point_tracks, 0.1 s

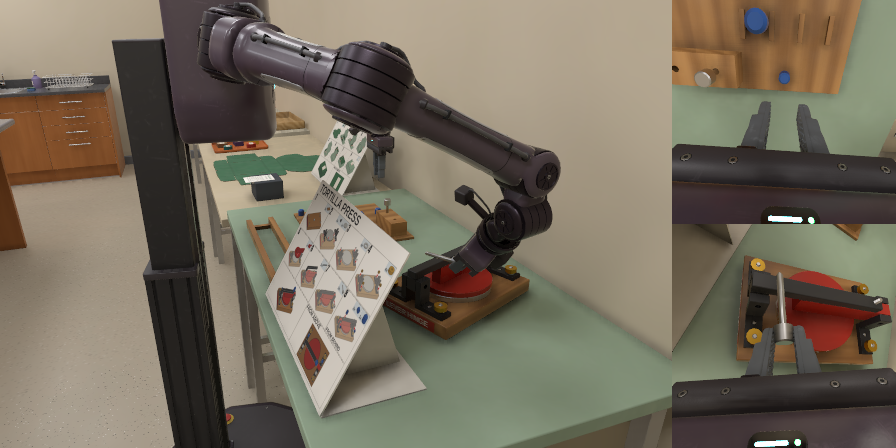R 237 73 936, -23 41 88, 66 -60 45, 20. L 138 -165 1569, 2 93 37, -28 -35 90, 28. Base. Camera 1396, -2 -93 -37
0: (491.8, 237.1, 0.830)
1: (453.6, 267.6, 0.927)
2: (465.0, 254.5, 0.945)
10: (378.5, 134.2, 1.525)
11: (375.5, 169.7, 1.590)
12: (380.8, 173.5, 1.548)
base: (0.000, 0.000, 0.000)

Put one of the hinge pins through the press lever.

0: (501.0, 266.1, 0.819)
1: (460.8, 289.7, 0.919)
2: (467.3, 283.8, 0.928)
10: (378.6, 134.2, 1.525)
11: (375.6, 169.7, 1.591)
12: (380.9, 173.4, 1.548)
